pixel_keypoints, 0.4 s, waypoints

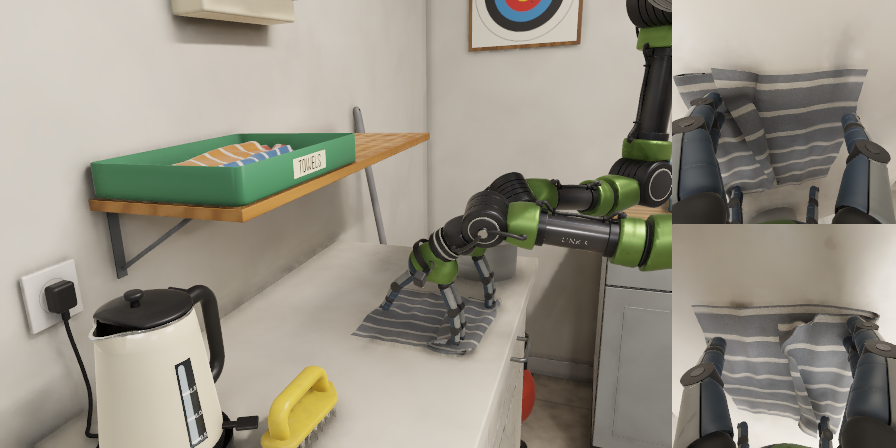R 255 139 1160, -11 93 34, 88 25 -39, 126, tips 0 -75 146, 12 74 146, -12 74 146. L 158 176 1010, -13 92 37, -83 -31 47, 126, tips 0 75 145, 12 -74 147, -12 -74 146. Base. Camera 482, -5 -96 -26

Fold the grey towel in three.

R629518500585580500651611500t500500500i500499501m500501499 L544538539504603536569644537t500500501i500500500m500501500 B500500500
